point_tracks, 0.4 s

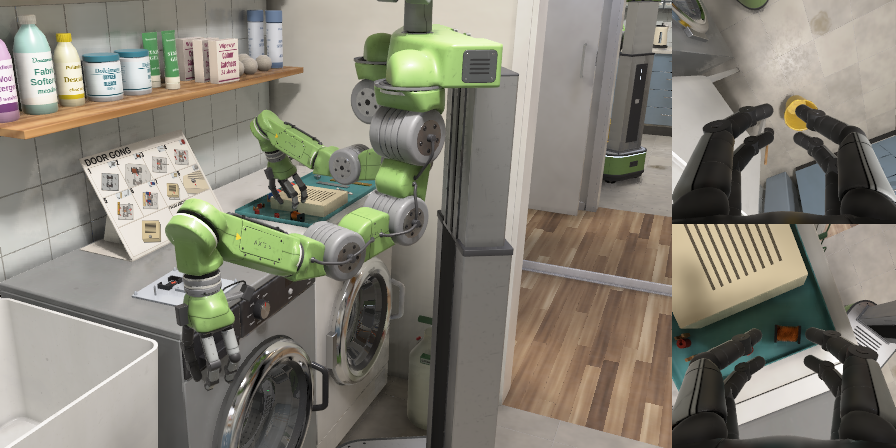R -136 -74 2125, 25 81 53, 67 25 -70, 48, tips 18 -32 147, 18 32 146, -18 32 146, -18 -32 146. L -204 248 1154, 5 96 28, 61 19 -77, 24, tips 18 20 147, 18 -20 147, -18 -20 146, -18 20 146. Base. Camera 1573, 0 -94 -34
0: (279.0, 165.0, 2.061)
1: (283.6, 196.1, 2.148)
2: (297.5, 201.2, 2.101)
3: (0.018, -0.032, 0.147)
4: (0.018, 0.032, 0.146)
5: (-0.018, 0.032, 0.146)
6: (-0.018, -0.032, 0.146)
10: (204.3, 305.9, 1.120)
11: (218.2, 377.8, 1.137)
12: (205.5, 368.3, 1.170)
13: (0.018, 0.020, 0.147)
14: (0.018, -0.020, 0.147)
15: (-0.018, -0.020, 0.146)
16: (-0.018, 0.020, 0.146)
base: (0.000, 0.000, 0.000)

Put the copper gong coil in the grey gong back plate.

0: (286.4, 165.5, 2.073)
1: (290.9, 196.3, 2.161)
2: (304.9, 201.3, 2.113)
10: (204.1, 306.0, 1.120)
11: (217.9, 377.8, 1.137)
12: (205.5, 368.5, 1.170)
15: (-0.018, -0.020, 0.147)
16: (-0.018, 0.020, 0.147)
